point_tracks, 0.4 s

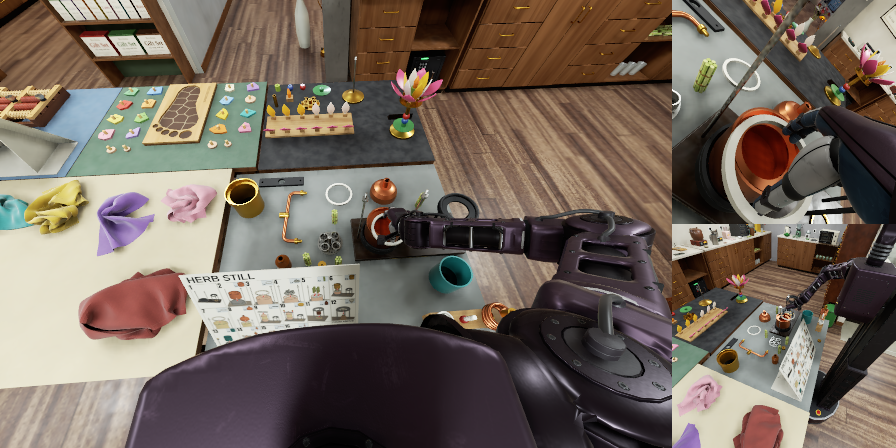R 167 15 690, 2 47 88, -7 -88 47, 71, tips 12 2 106, 20 87 104, 5 86 106, -8 34 56, -18 32 50. Base. Camera 776, 0 -47 -88
0: (398.0, 207.3, 0.584)
1: (392.1, 241.6, 0.668)
2: (386.5, 215.1, 0.711)
3: (0.012, 0.002, 0.106)
4: (0.020, 0.087, 0.104)
5: (0.005, 0.086, 0.106)
6: (-0.008, 0.034, 0.056)
7: (-0.018, 0.032, 0.050)
base: (0.000, 0.000, 0.000)

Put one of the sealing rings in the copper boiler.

0: (393.2, 198.4, 0.613)
1: (388.3, 233.4, 0.696)
2: (382.8, 205.9, 0.742)
3: (0.017, -0.038, 0.086)
4: (0.022, 0.095, 0.101)
5: (0.002, 0.120, 0.091)
6: (-0.009, 0.034, 0.056)
